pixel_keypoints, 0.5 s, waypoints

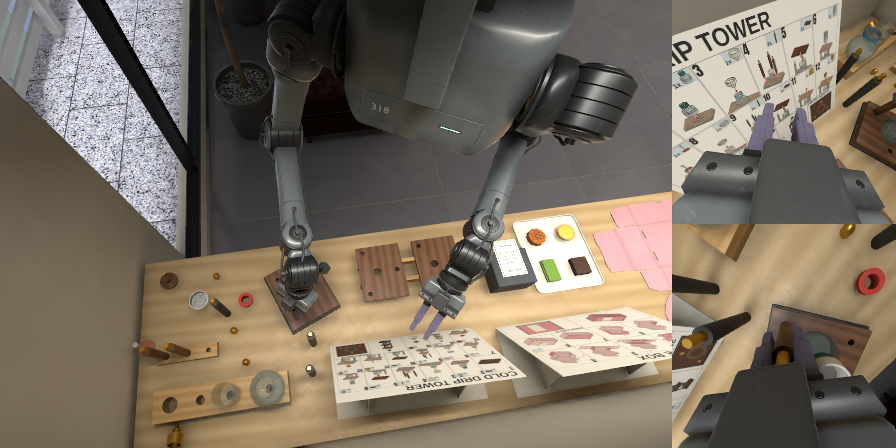R -114 234 1040, -17 60 78, -81 -54 24, 25. L 205 253 918, -46 85 25, -80 -52 30, 26. Base. Camera 1164, 0 -43 -90

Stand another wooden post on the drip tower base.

R460592482465633483449615485 L610595500 B500500500
